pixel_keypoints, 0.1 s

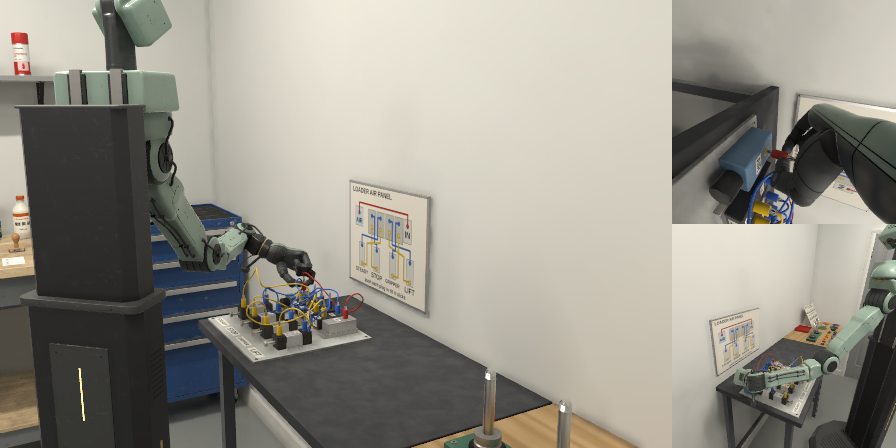R -95 194 2046, 51 66 -54, 79 -11 61, 1, tips 24 42 128, 24 69 131, 8 54 75, -13 52 67. Base. Camera 651, 0 -98 -19

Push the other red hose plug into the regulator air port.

R452553501468592502471592499t501507497i501494497m500500500r500500500 B500500500
